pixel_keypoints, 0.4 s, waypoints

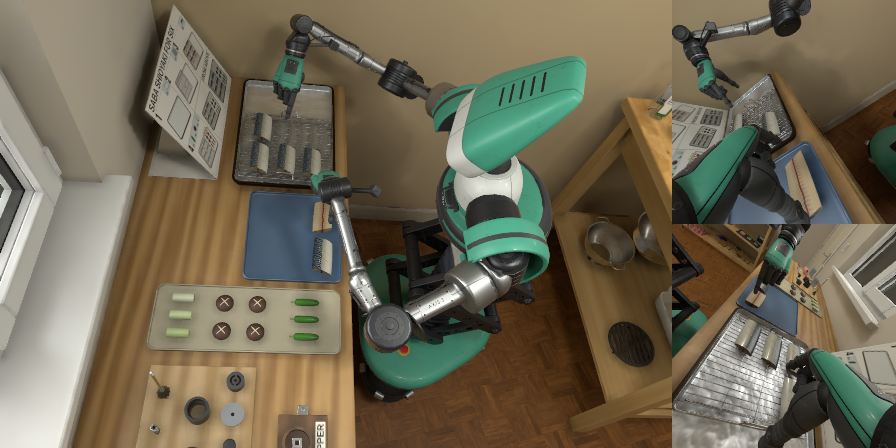R -130 -362 1495, -13 53 84, -23 81 -54, 71, tips 15 -12 123, 16 103 125, 6 44 75, -10 40 66, -22 39 60. L -17 -62 1361, -12 53 84, 6 85 -53, 71, tips 15 13 123, 15 -104 124, 6 -43 74, -10 -40 66, -21 -39 60. Base. Camera 1191, 12 -53 -84

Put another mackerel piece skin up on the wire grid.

R458271500460300501452335498t500501500i500503499m500500499r500500500l500500500 L497446541493502540491465536t500499501i500499500m500500500r500500500l500499500 B500500500
